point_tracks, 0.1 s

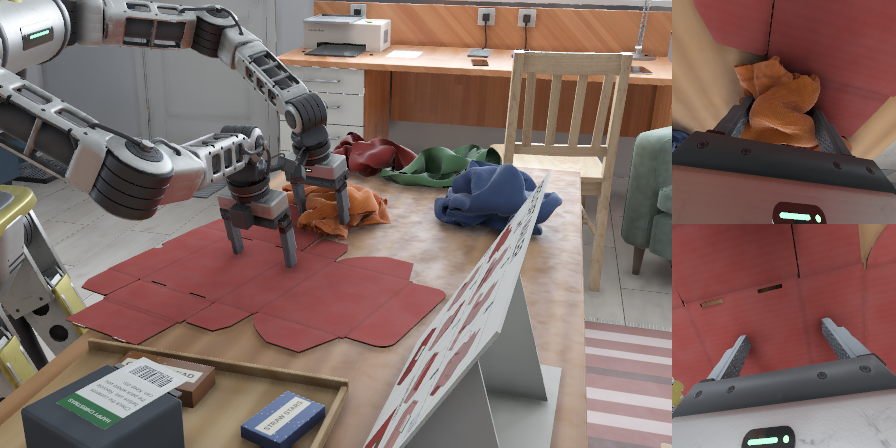R -124 49 1327, 12 83 54, 86 19 -48, 100. L -24 -21 1476, 14 84 52, -85 -17 50, 81. Base. Camera 534, 1 -93 -35
0: (249.9, 191.9, 1.262)
1: (234.7, 244.5, 1.356)
2: (291.8, 258.8, 1.299)
10: (312.6, 156.4, 1.413)
11: (300.4, 208.0, 1.501)
12: (345.2, 216.4, 1.451)
base: (0.000, 0.000, 0.000)

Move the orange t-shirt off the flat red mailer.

0: (249.6, 196.1, 1.264)
1: (233.9, 248.7, 1.357)
2: (290.8, 263.4, 1.299)
10: (313.2, 156.5, 1.413)
11: (301.5, 208.0, 1.501)
12: (344.9, 216.3, 1.452)
